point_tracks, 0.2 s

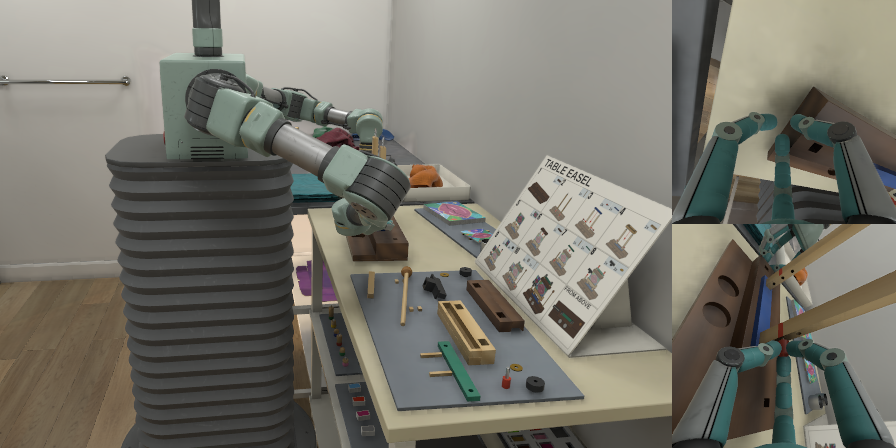R 118 -23 1492, 35 -2 93, 87 -36 -34, 7, tips 0 -12 145, 10 6 146, -10 5 146. L 99 -71 1787, -1 97 24, 90 11 -42, 19, tips 0 17 147, 16 -9 147, -13 -10 146. Base. Camera 571, 2 -94 -33
0: (366.4, 214.6, 1.380)
1: (375.7, 216.1, 1.496)
2: (385.1, 212.3, 1.487)
3: (0.000, -0.012, 0.145)
4: (0.010, 0.006, 0.146)
5: (-0.010, 0.005, 0.146)
10: (367.6, 161.9, 1.758)
11: (372.5, 200.9, 1.779)
12: (361.0, 199.7, 1.795)
13: (0.000, 0.017, 0.147)
14: (0.016, -0.009, 0.147)
15: (-0.013, -0.010, 0.146)
base: (0.000, 0.000, 0.000)

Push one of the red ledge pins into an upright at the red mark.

0: (366.0, 214.1, 1.383)
1: (374.5, 215.9, 1.501)
2: (385.2, 211.5, 1.490)
3: (0.001, 0.007, 0.134)
4: (-0.014, -0.010, 0.127)
5: (0.013, -0.009, 0.129)
10: (367.7, 162.2, 1.757)
11: (373.1, 201.2, 1.776)
12: (360.4, 199.9, 1.794)
13: (0.000, 0.018, 0.146)
15: (-0.021, -0.007, 0.148)
